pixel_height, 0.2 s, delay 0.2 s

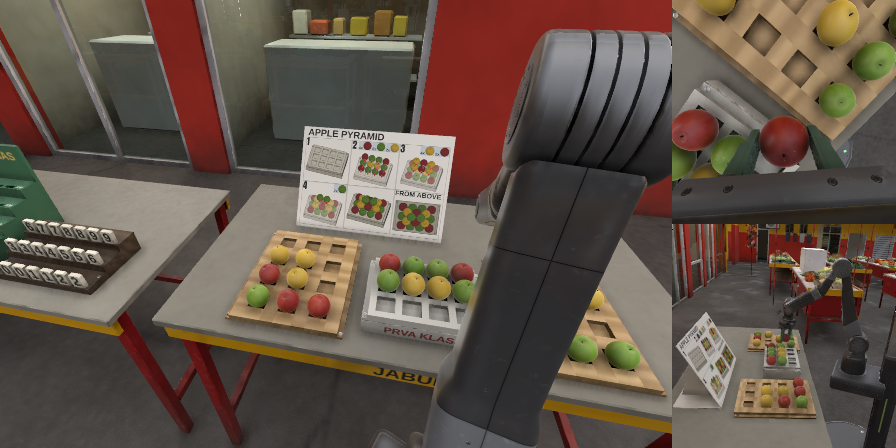R 373 533 465, 9 100 3, 55 -3 -83, 55. Base. Camera 626, 0 59 81, 100 0 0

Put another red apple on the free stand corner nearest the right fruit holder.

R478294112497500509497 B500500500
